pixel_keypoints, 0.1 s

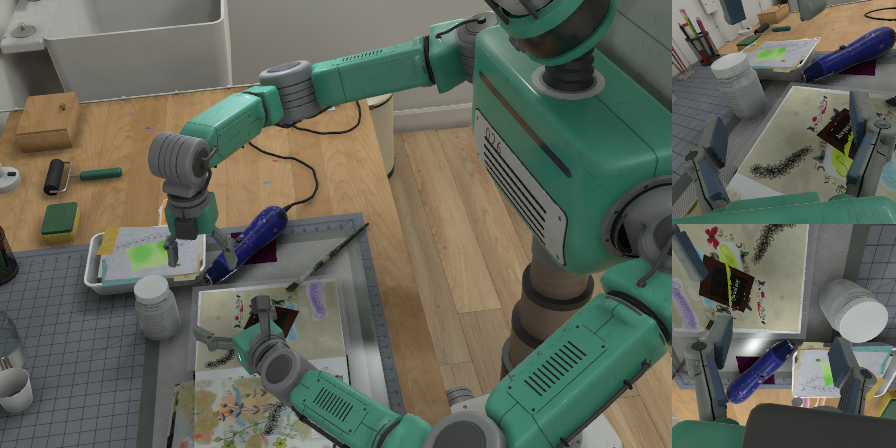R -227 64 1386, 6 76 65, -99 -3 12, 88. L -178 156 1375, -53 -35 77, 83 -39 39, 105. Base. Camera 1851, -5 -76 -65

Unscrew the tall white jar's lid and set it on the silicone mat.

R355473500398555500337551500 L427684500 B547483501
